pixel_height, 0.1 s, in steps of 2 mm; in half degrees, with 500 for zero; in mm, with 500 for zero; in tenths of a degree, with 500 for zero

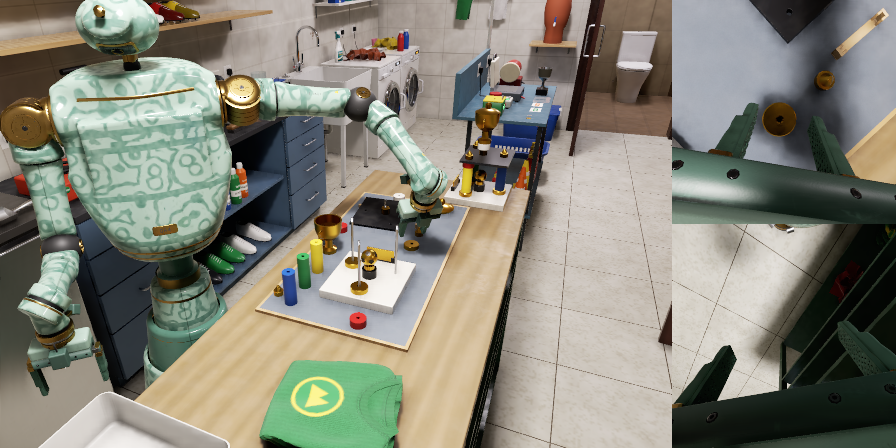R -595 774 770, 0 100 0, 95 0 32, 110. L 196 654 1196, -10 90 43, 97 0 23, 54. Base. Camera 1581, -1 46 89, 100 3 0

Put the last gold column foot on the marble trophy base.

R074380403 L411236453501501501500
